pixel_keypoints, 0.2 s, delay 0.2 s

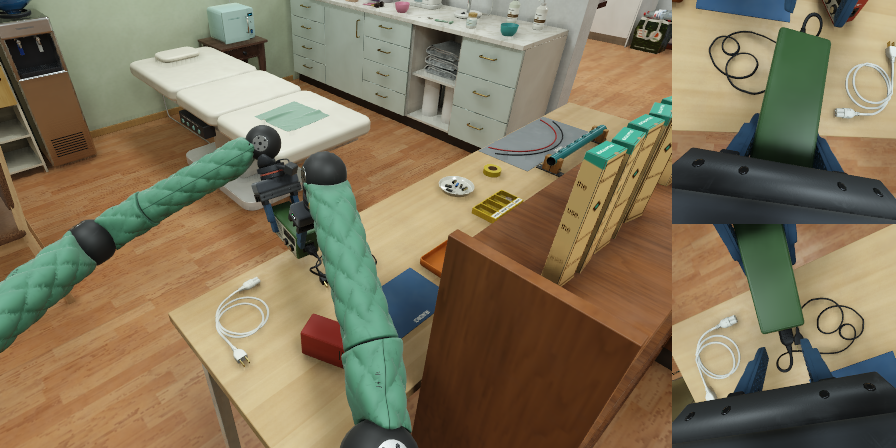R -54 34 1037, -15 62 77, 85 -31 42, 46. L -124 -2 1158, 27 95 18, -85 32 -43, 60. Camera 790, 0 -80 -60

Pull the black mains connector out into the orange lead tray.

R482492537463546535487532534 L437429500439503502462490498
